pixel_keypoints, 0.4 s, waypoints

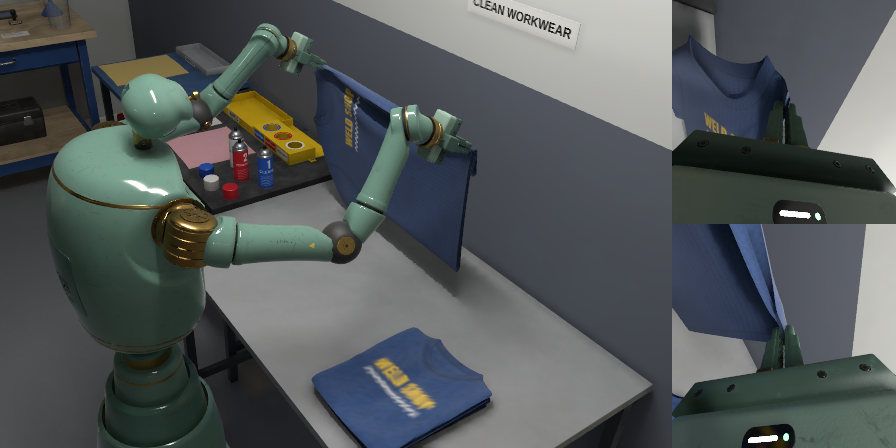R 302 -181 1599, 72 15 67, 42 -87 -25, 5. L -45 -476 2029, 72 15 68, 42 -87 -25, 5. Base. Camera 1194, 3 -84 -55

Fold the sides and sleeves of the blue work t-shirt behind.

R579390497606421498610412500 L440260497473278499466293499 B500500500
